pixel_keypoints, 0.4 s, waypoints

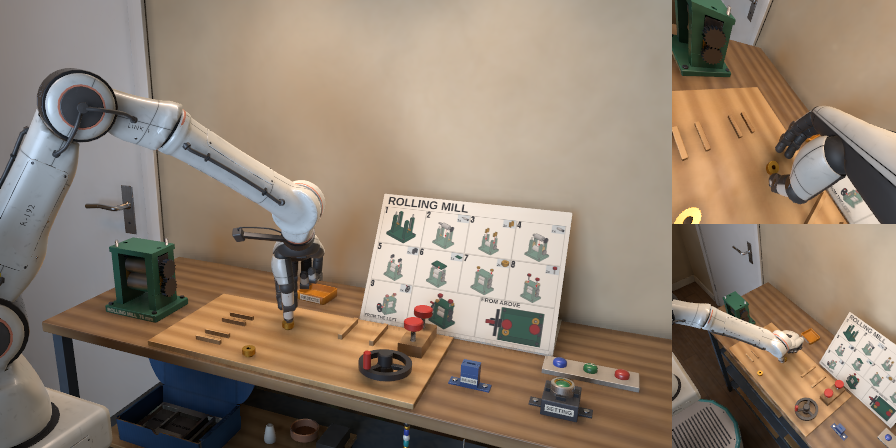R -103 178 1341, 0 96 28, -10 -28 95, 39, tips 21 36 177, 34 96 178, 9 97 178, -14 57 94, -30 55 85. Base. Camera 609, 0 -96 -28

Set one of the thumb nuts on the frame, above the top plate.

R450563507452647510451634503t500505500i500495500m500495500r500500500l500500500 B500500500
